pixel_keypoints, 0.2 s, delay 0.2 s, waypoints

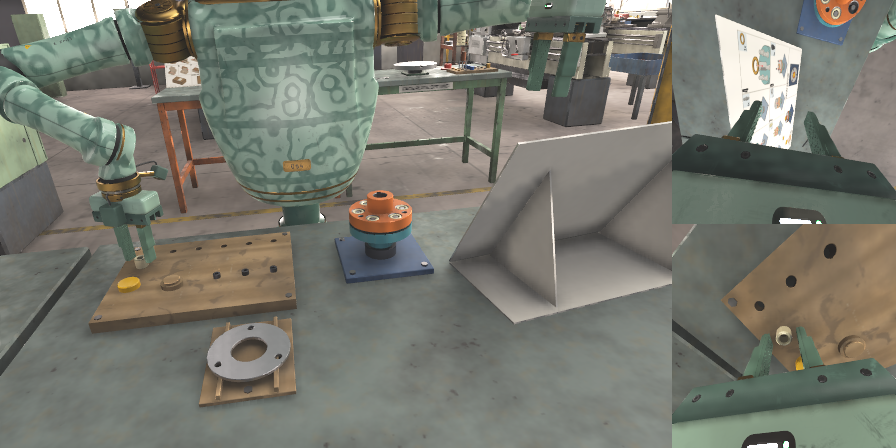R -366 56 819, 5 90 43, 96 6 -26, 34. L 319 -209 664, -4 91 40, -12 -40 91, 60. Base. Camera 408, -5 -90 -43

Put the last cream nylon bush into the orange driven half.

R287454499300543495309544505 L728160500 B500500500
